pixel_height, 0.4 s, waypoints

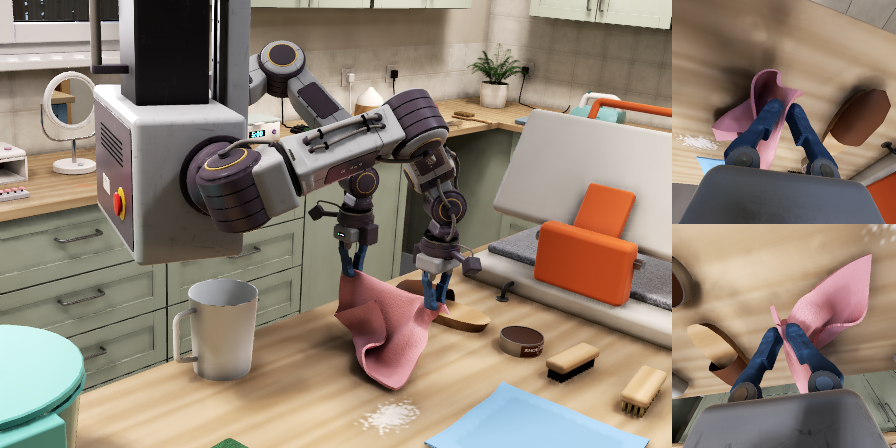R 206 552 1282, 0 100 0, -69 1 -73, 4. L 64 551 1414, 1 100 0, 69 0 72, 5. Base. Camera 671, 2 31 95, 100 -6 0

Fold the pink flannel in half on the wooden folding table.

R438251212499508501496 L359221211500507501502 B500500500
